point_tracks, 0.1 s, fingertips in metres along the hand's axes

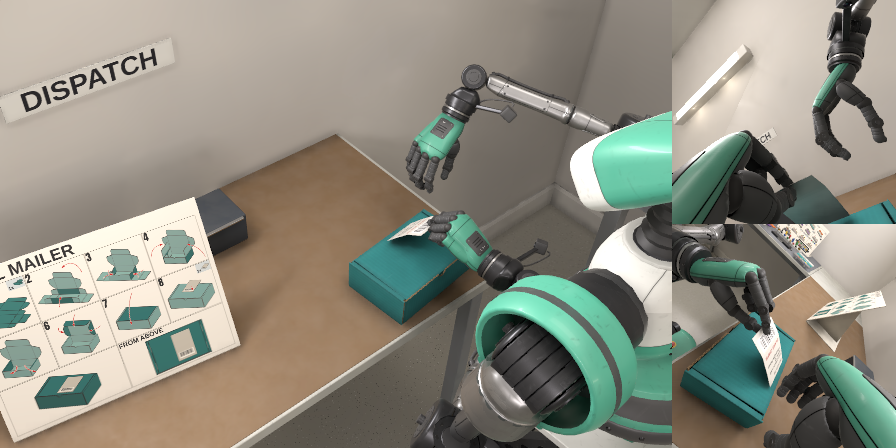R 208 -91 1519, -2 72 69, -70 48 -52, 40, tips 15 19 125, 21 74 125, 4 74 125, -12 75 121, -28 77 109. L 190 2 1429, -61 -12 78, 40 81 44, 0, tips 16 -41 123, 17 -51 125, 6 -45 63, -10 -43 56, -22 -42 51. Base. Camera 1137, 1 -72 -69
0: (442.1, 132.6, 1.436)
1: (444.1, 172.8, 1.535)
2: (426.1, 185.7, 1.504)
3 thumb: (0.015, 0.019, 0.125)
4 index: (0.021, 0.074, 0.125)
5 middle: (0.004, 0.074, 0.125)
6 ring: (-0.012, 0.075, 0.121)
7 little: (-0.028, 0.077, 0.109)
10: (479.3, 232.4, 1.336)
11: (433.9, 228.4, 1.434)
12: (430.4, 220.1, 1.425)
13 thumb: (0.016, -0.041, 0.123)
14 index: (0.017, -0.051, 0.125)
15 middle: (0.006, -0.045, 0.063)
16 ring: (-0.010, -0.043, 0.056)
17 little: (-0.022, -0.042, 0.051)
base: (0.000, 0.000, 0.000)

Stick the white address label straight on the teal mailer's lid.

0: (429.7, 146.3, 1.426)
1: (432.6, 185.8, 1.525)
2: (414.1, 199.2, 1.494)
10: (481.3, 240.9, 1.342)
11: (436.0, 236.4, 1.440)
12: (432.6, 228.2, 1.431)
13 thumb: (0.018, -0.051, 0.119)
14 index: (0.019, -0.040, 0.120)
16 ring: (-0.011, -0.043, 0.056)
17 little: (-0.021, -0.041, 0.052)
